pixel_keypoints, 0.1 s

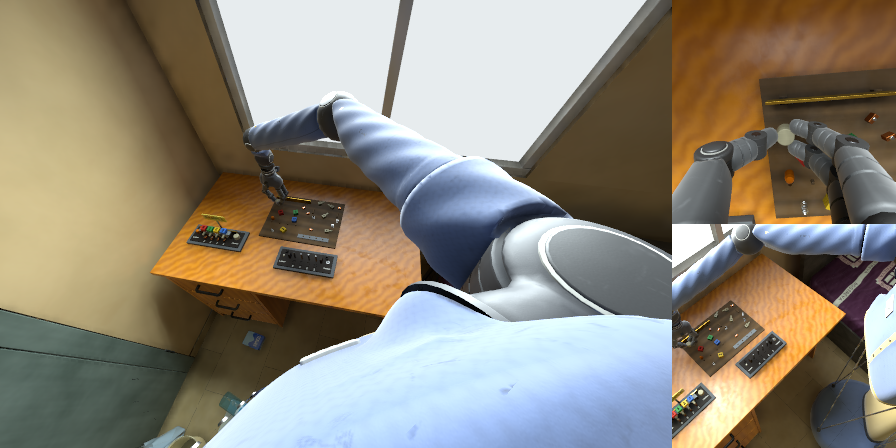R -306 -128 1162, 0 60 80, 95 26 -19, 13, tips 0 -19 176, 15 16 178, -15 16 178. Base. Head -30 53. Camera 1666, 0 -60 -80

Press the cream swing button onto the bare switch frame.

R439441471443466472445468474t500506497i500496498m500494498 B500500500
